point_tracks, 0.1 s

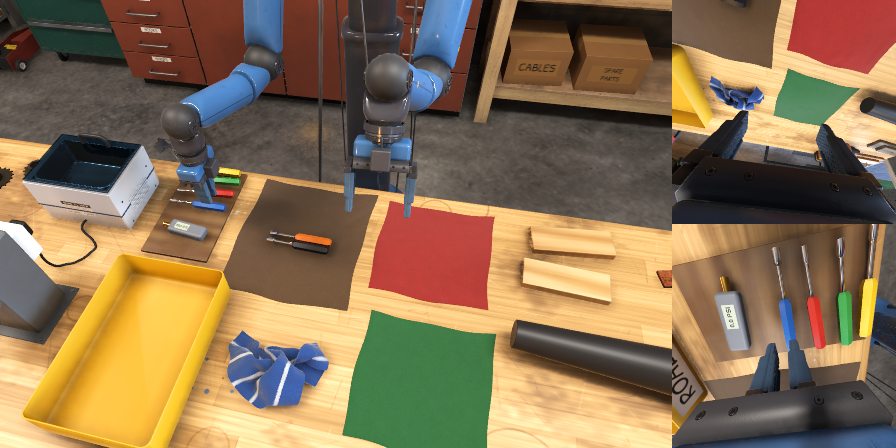R -310 -71 1154, 5 63 78, 22 -77 60, 17. L 76 -32 860, -4 91 40, 99 10 -13, 94. Camera 1799, -4 -62 -78
0: (193.1, 157.4, 1.060)
1: (203.9, 199.4, 1.143)
2: (209.7, 188.3, 1.165)
10: (382.2, 139.6, 0.812)
11: (408.8, 208.2, 0.853)
12: (345.7, 202.1, 0.868)

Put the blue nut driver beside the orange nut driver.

0: (177.6, 153.1, 1.071)
1: (189.2, 194.9, 1.154)
2: (195.1, 184.0, 1.176)
10: (382.2, 139.6, 0.812)
11: (408.8, 208.2, 0.853)
12: (345.7, 202.2, 0.868)
